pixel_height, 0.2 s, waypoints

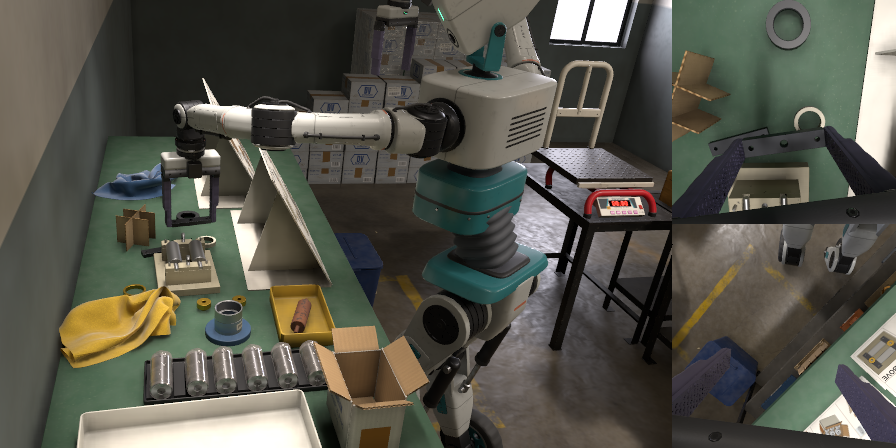R 188 372 1820, 0 100 0, -67 0 -74, 128. L -290 692 1422, -1 100 1, 91 0 42, 96. Base. Camera 769, 4 43 90, 100 -9 0

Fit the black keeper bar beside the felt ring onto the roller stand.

R390067397500500500500 L186217099499507499490 B500500500
